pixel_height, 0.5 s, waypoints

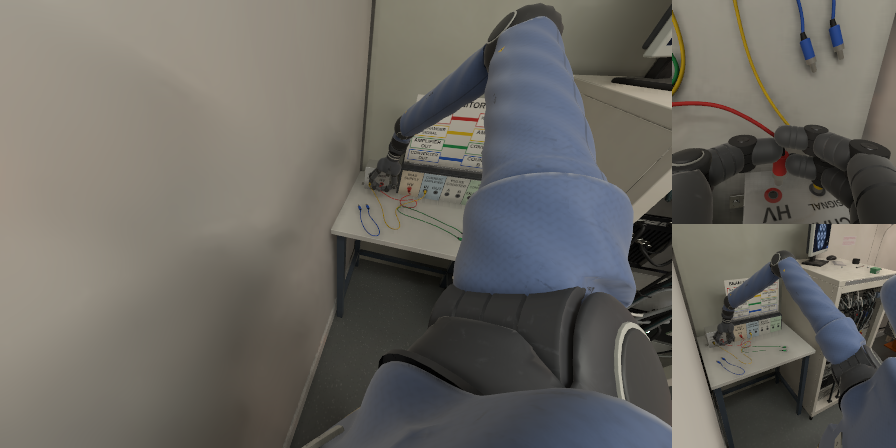R 217 604 981, -21 97 12, -93 -24 27, 0, tips 0 -13 159, 15 1 159, -15 13 161. Base. Head -39 40. Camera 662, 0 65 76, 100 0 0

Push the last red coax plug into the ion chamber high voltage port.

R378189047501500501500t500511493i500494497m500488494 B500500500
